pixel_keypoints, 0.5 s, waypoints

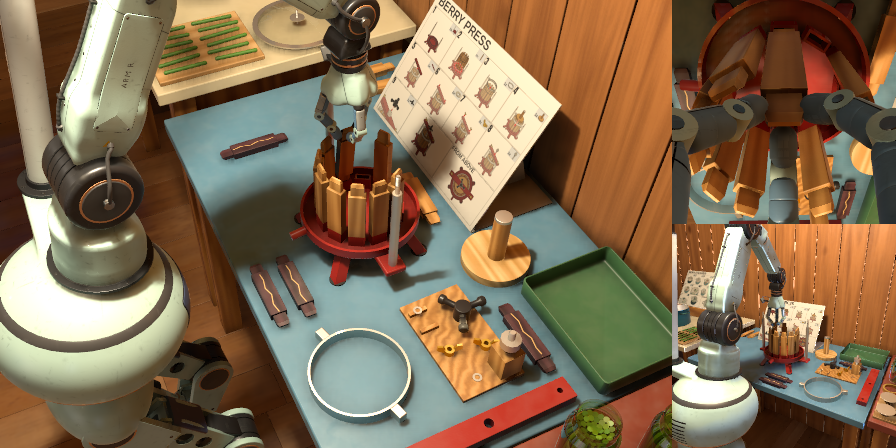R 23 -162 1398, 1 68 74, 100 6 -7, 16, tips 0 -20 146, 17 10 146, -8 4 141. Base. Camera 1136, -1 -68 -73

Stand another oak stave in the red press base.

R509277507504358506515360507t500508497i493490496m500500500 B500500500
